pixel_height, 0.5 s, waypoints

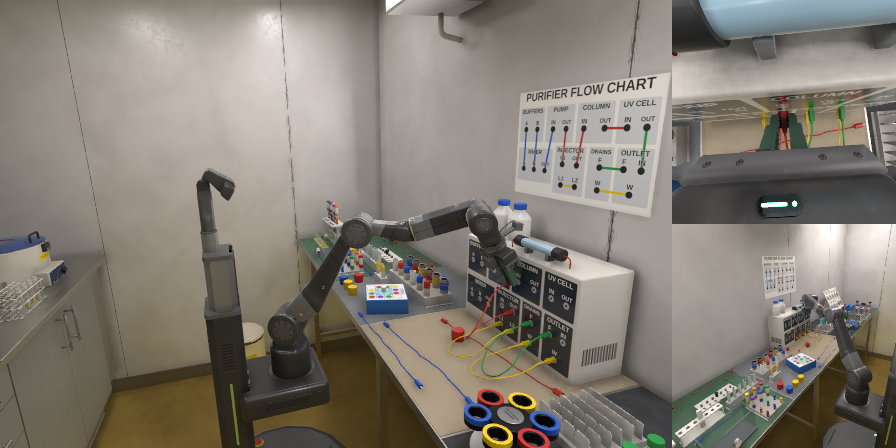R 502 459 1108, 47 87 12, 26 -1 -96, 13. Base. Camera 683, -1 23 97, 100 4 0

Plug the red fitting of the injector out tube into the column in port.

R514279224501500498487 B501500501
